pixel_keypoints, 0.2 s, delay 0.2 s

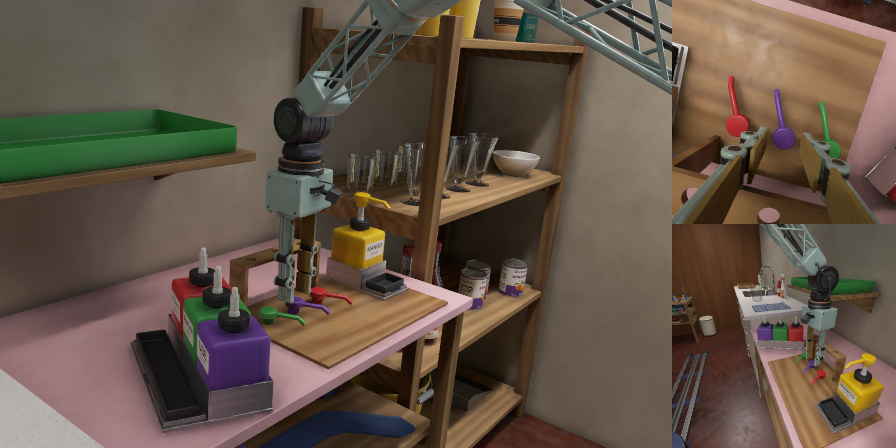R -84 126 1340, -6 96 28, -52 21 -83, 50. Base. Camera 580, 7 -95 -29

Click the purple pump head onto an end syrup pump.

R460523505467598505448613505 B500500500
